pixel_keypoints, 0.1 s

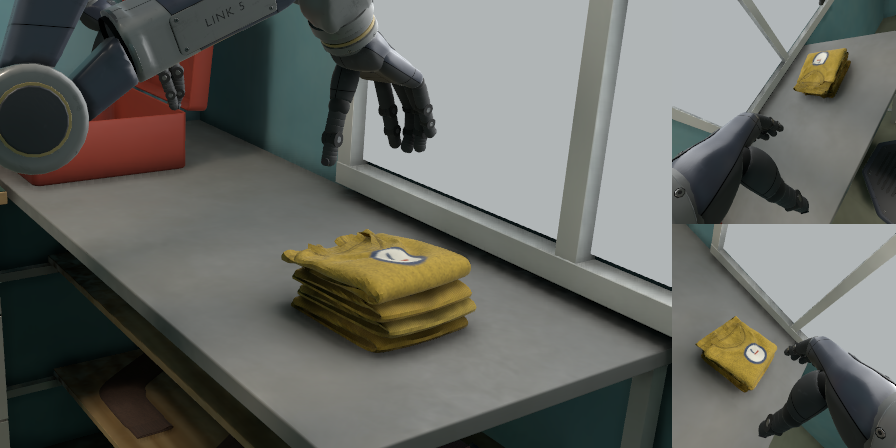R 33 -85 1065, -5 94 33, 67 -21 71, 96, tips 15 -12 123, 21 106 124, 4 106 125, -13 107 122, -28 104 102. L -281 -171 1334, -5 94 33, -99 -1 -11, 96, tips 15 12 123, 21 -106 124, 4 -107 126, -13 -106 122, -28 -104 102. Base. Camera 527, 5 -94 -33

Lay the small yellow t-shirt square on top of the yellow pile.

R536222495492398496562374495t500500500i500501500m500500500r500500500l500500500 L292181500252311499334314500t500500500i500500501m500500500r500500500l500500500 B500500500
